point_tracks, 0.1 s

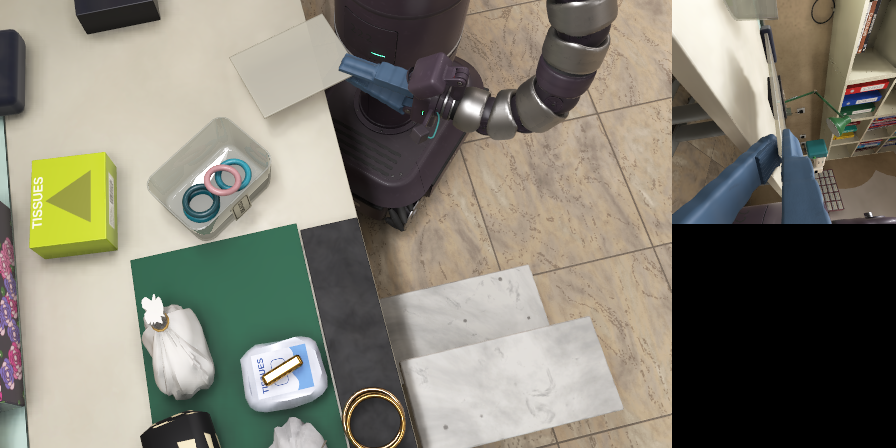R 22 -292 1267, -92 -37 16, -2 -35 -94, 5. Camera 1876, -1 -35 -94
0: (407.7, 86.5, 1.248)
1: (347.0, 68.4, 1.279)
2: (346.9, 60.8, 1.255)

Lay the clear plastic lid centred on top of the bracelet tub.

0: (407.5, 88.5, 1.238)
1: (345.8, 70.1, 1.264)
2: (345.8, 63.9, 1.246)
